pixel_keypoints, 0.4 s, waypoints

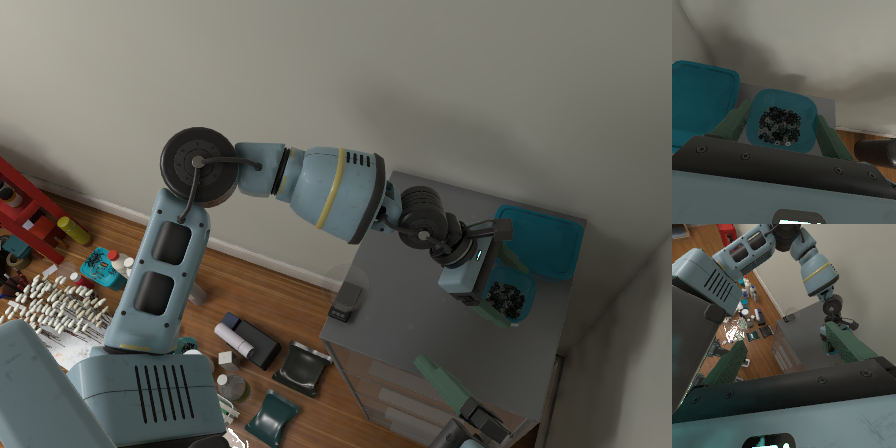R 36 160 390, -25 -21 95, 62 -79 -1, 110. L 273 110 798, 73 58 36, -44 80 -41, 84. Camera 1767, -15 -50 -85

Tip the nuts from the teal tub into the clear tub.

R618918501493885501597709500 L570529488608639487624562502
